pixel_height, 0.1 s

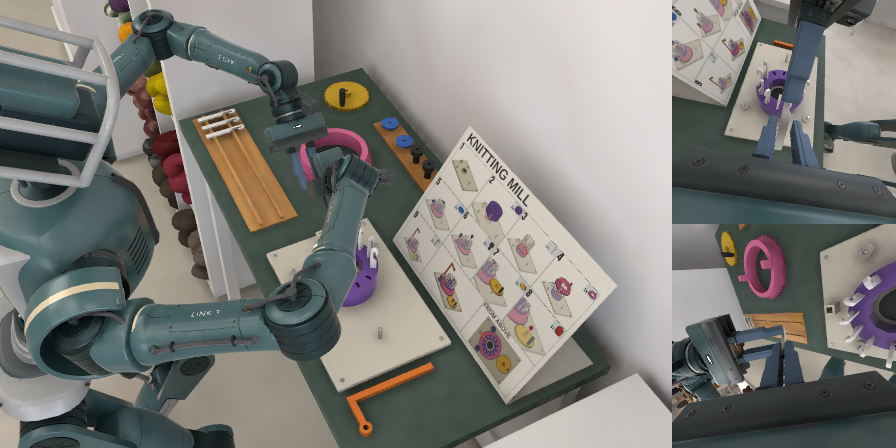R -33 939 940, -29 71 64, 31 70 -64, 4. L -50 966 977, 30 71 -64, -91 0 -42, 20. Base. Camera 1143, 0 74 67, 100 0 0

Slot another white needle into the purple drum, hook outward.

R322185207499484488496 L304168188501495502500 B500500500
